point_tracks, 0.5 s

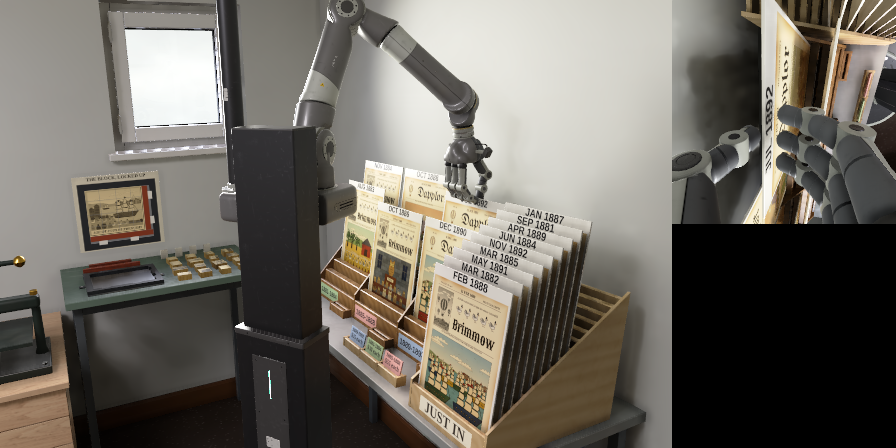R 385 -80 1700, 15 95 29, -88 26 -39, 18, tips 0 -39 176, 30 2 172, 0 2 172, -30 2 172. Base. Camera 820, -3 -97 -23
0: (464.3, 154.9, 1.665)
1: (473.0, 193.9, 1.707)
2: (462.7, 197.0, 1.692)
3: (0.000, -0.039, 0.176)
4: (0.030, 0.002, 0.172)
5: (0.000, 0.002, 0.172)
6: (-0.030, 0.002, 0.172)
base: (0.000, 0.000, 0.000)

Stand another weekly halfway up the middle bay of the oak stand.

0: (477.7, 128.9, 1.602)
1: (485.8, 170.3, 1.643)
2: (475.3, 173.1, 1.628)
4: (0.030, 0.002, 0.173)
